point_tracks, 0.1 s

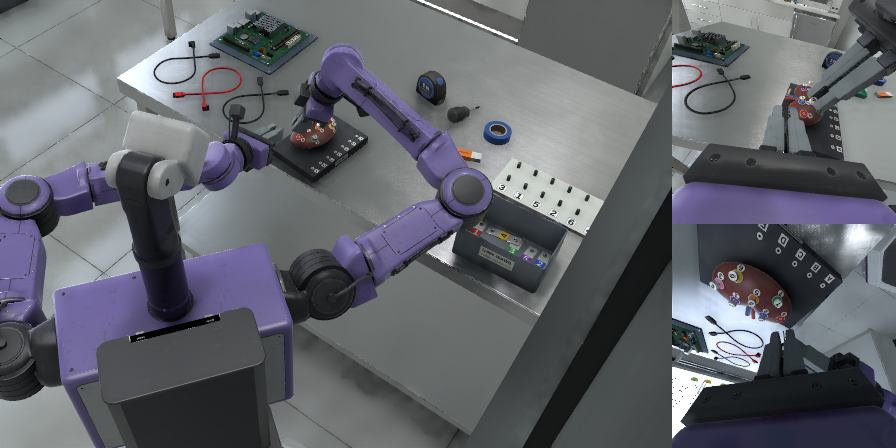R -75 -209 1507, -42 40 82, -3 89 -45, 8. L -131 -193 1524, 48 -40 78, 86 42 -31, 8. Camera 1913, 4 -65 -76
0: (322.2, 92.4, 1.409)
1: (299.6, 118.2, 1.513)
2: (298.8, 129.2, 1.501)
10: (240.6, 150.5, 1.430)
11: (279.0, 134.7, 1.519)
12: (267.9, 129.6, 1.528)

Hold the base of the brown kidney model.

0: (322.1, 92.4, 1.409)
1: (299.4, 119.8, 1.511)
2: (298.8, 127.6, 1.502)
10: (240.5, 150.5, 1.430)
11: (279.1, 134.7, 1.519)
12: (267.7, 129.5, 1.528)
